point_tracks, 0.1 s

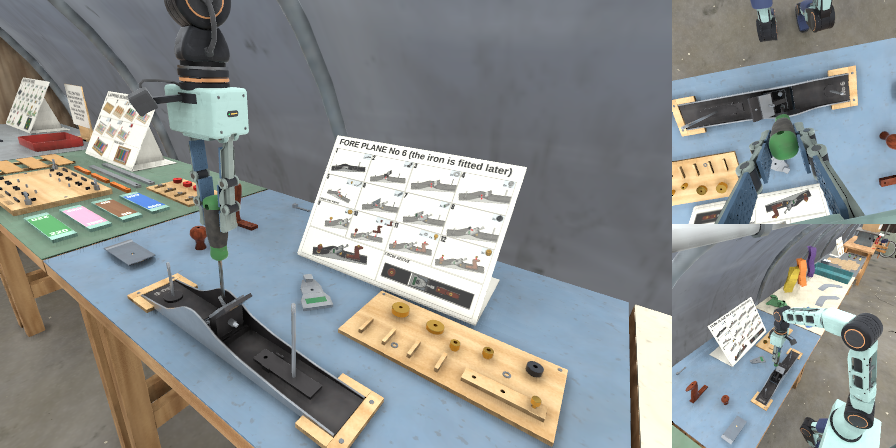R -181 -16 552, -5 91 41, -85 -25 46, 31. Base. Camera 423, 4 -91 -41
0: (208.9, 132.9, 0.502)
1: (228.5, 216.6, 0.540)
2: (205.1, 208.6, 0.563)
base: (0.000, 0.000, 0.000)

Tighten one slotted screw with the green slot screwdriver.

0: (210.4, 136.0, 0.503)
1: (224.9, 219.5, 0.539)
2: (211.5, 211.1, 0.566)
